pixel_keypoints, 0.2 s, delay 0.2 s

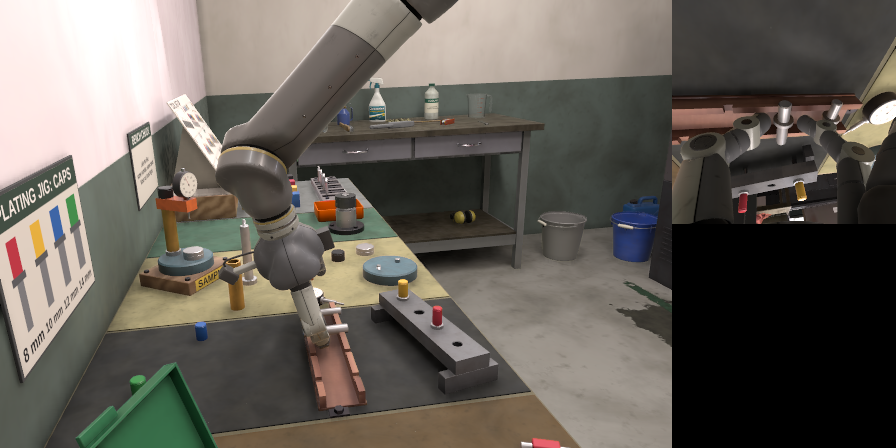R -29 153 810, 28 84 47, -19 -43 88, 31, tips 0 -28 176, 30 125 157, 0 26 178, -30 125 157. Camera 425, -4 -95 -30

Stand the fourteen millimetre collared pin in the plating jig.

R456557502482658515479642489t500508500i500500500m500492500r500500500
